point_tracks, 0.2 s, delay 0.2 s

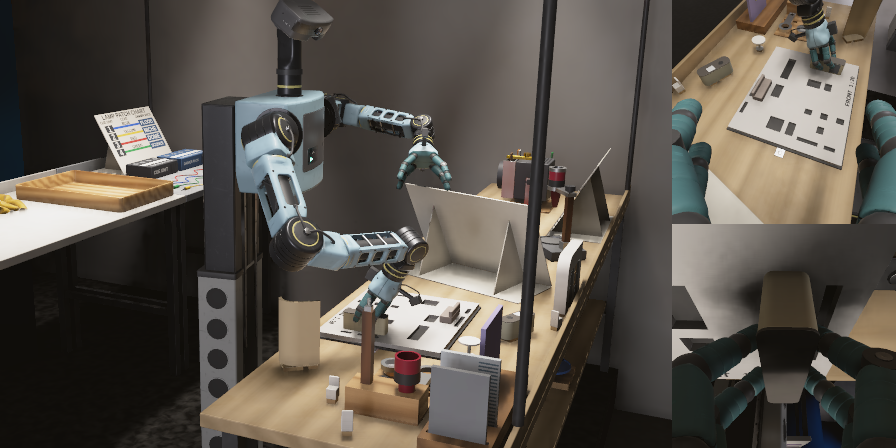R 73 228 2049, -44 81 39, -36 24 -90, 21, tips 19 -18 131, 19 20 131, -19 19 131, -19 -19 130. L 241 -118 2344, -6 72 -69, -100 -3 5, 112, tips 19 66 131, 19 -66 131, -19 -66 131, -19 66 131. Base. Camera 743, 2 -97 -25
0: (388.5, 278.6, 2.002)
1: (368.2, 314.9, 2.067)
2: (362.5, 320.7, 2.030)
3: (0.019, -0.018, 0.131)
4: (0.019, 0.020, 0.131)
5: (-0.019, 0.019, 0.131)
6: (-0.019, -0.019, 0.130)
10: (422.2, 151.1, 2.427)
11: (398.8, 179.4, 2.348)
12: (446.8, 180.7, 2.341)
13: (0.019, 0.066, 0.131)
14: (0.019, -0.066, 0.131)
15: (-0.019, -0.066, 0.131)
16: (-0.019, 0.066, 0.131)
base: (0.000, 0.000, 0.000)

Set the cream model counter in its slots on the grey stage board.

0: (388.8, 278.6, 2.004)
1: (368.3, 314.9, 2.069)
2: (362.5, 320.7, 2.031)
3: (0.019, -0.020, 0.131)
4: (0.019, 0.022, 0.131)
5: (-0.019, 0.021, 0.131)
6: (-0.019, -0.021, 0.130)
10: (422.3, 151.1, 2.427)
11: (398.9, 179.5, 2.348)
12: (446.9, 180.8, 2.341)
